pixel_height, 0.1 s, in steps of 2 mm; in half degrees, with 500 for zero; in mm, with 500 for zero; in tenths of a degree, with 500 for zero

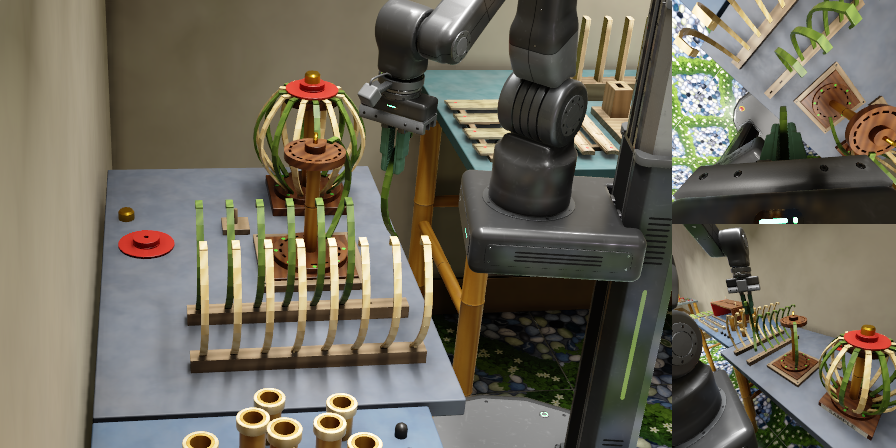R 129 724 1599, -1 100 4, -86 -3 51, 10. Base. Camera 1742, 3 46 89, 100 -5 0

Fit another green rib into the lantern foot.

R397146510499543501490 B500500500
